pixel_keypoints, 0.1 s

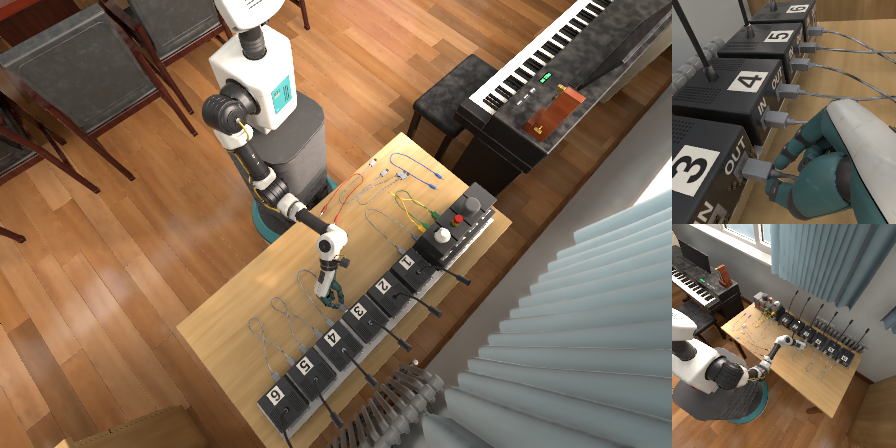R 8 277 1124, 50 72 49, -72 66 -23, 2, tips 15 35 124, 16 60 126, 6 43 74, -10 40 66, -22 39 60. Base. Camera 1199, 0 -35 -94

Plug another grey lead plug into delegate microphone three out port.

R484584500503615499500617501t501504498i502492498m500500498r500500498l501500499 B500500500
